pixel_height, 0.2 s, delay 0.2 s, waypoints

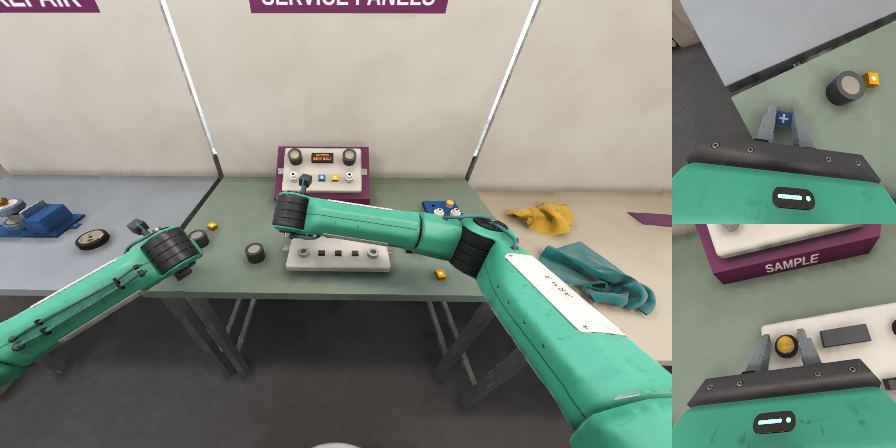R -87 450 531, 1 73 69, 100 0 -2, 39. L -418 486 403, -53 74 42, 63 0 78, 23. Base. Head 0 40. Camera 515, 0 64 76, 100 0 0

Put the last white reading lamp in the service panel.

R332214085503510500503 L192253069500518500478 B500500499 E499500
